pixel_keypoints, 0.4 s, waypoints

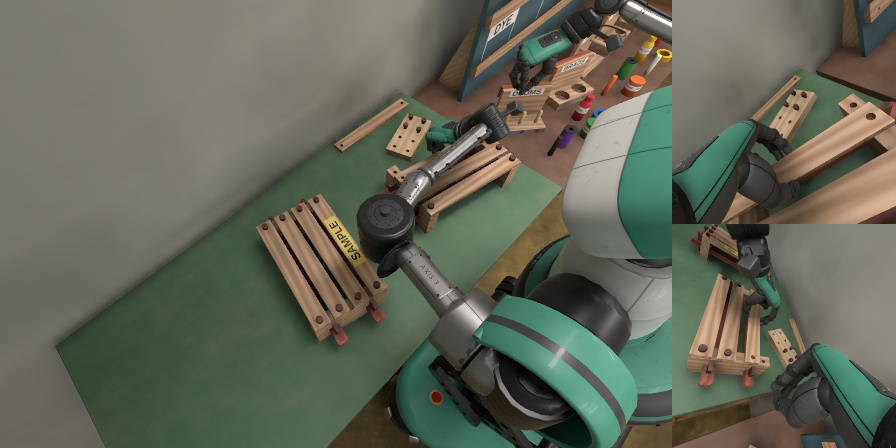R 472 -344 920, 1 52 86, -100 6 -2, 0, tips 14 36 122, 24 50 126, 5 51 126, -10 43 55, -22 42 50. L 280 -182 951, 7 51 85, 53 71 -47, 34, tips 15 -20 125, 24 -69 126, 6 -70 126, -10 -43 56, -22 -42 51. Base. Camera 828, -6 -52 -85

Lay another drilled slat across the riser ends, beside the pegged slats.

R707229500t505533484i495483491m498483489r500499503l500499502 L615344501614407499598385503t500504500i500496500m500495500r500501500l501501501 B500500500
